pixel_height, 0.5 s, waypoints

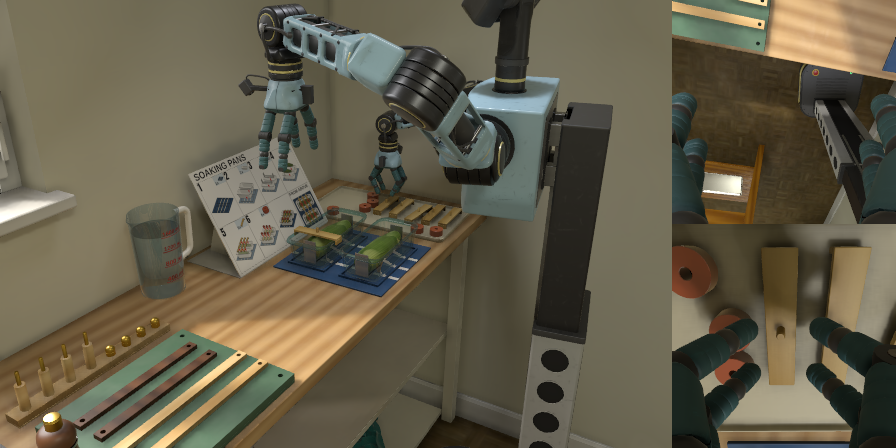R 154 755 1951, 0 100 0, 86 0 -50, 33, tips 18 -25 131, 19 25 131, -19 25 131, -19 -26 131. L -90 358 1121, 0 100 0, 38 0 92, 112, tips 19 66 131, 19 -66 131, -19 -66 131, -19 66 131. Base. Camera 824, -1 41 91, 100 2 0

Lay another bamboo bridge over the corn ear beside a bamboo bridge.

R385195045500500500484t500507498i500489498m500491498r500511498 L289151465 B500500500
